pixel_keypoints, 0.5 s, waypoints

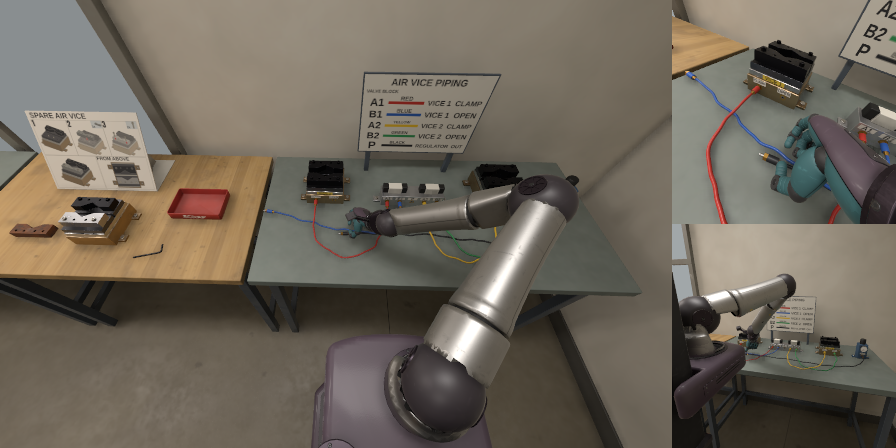R 48 19 959, -39 56 73, -7 -81 59, 12, tips 17 28 106, 17 66 108, 6 44 74, -10 41 66, -22 39 59. Base. Head 2 54. Camera 822, 0 -59 -81

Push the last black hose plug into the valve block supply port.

R522485523508518525507511518t500500500i500500500m500500500r500500500l500500500 B500500500
